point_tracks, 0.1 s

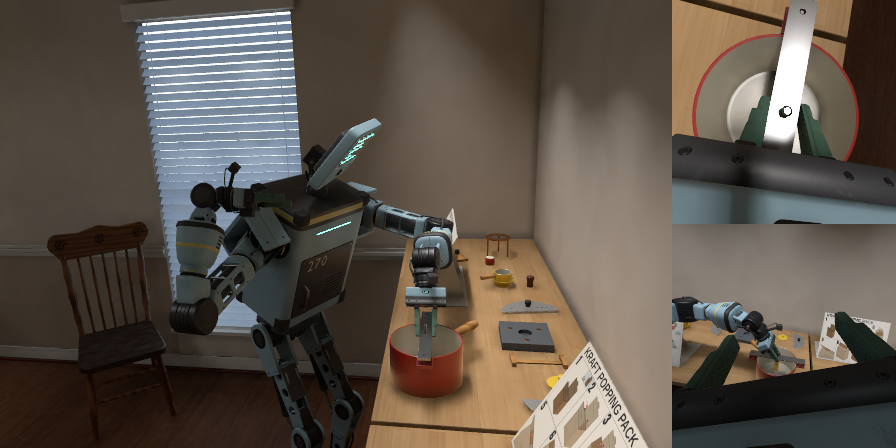R -139 -60 1414, 100 4 -7, -7 -8 -99, 110. L 246 298 1468, -6 94 -33, -98 1 20, 32. Base. Camera 838, -5 -96 -27
0: (237.8, 198.6, 1.423)
1: (286.5, 203.2, 1.479)
2: (278.1, 197.0, 1.349)
10: (425.1, 288.7, 1.507)
11: (415.4, 331.4, 1.473)
12: (434.6, 332.1, 1.463)
base: (0.000, 0.000, 0.000)

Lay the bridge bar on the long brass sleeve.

0: (237.8, 198.6, 1.423)
1: (286.5, 203.2, 1.479)
2: (278.1, 197.0, 1.350)
10: (425.0, 290.0, 1.508)
11: (421.1, 332.9, 1.471)
12: (428.5, 333.2, 1.467)
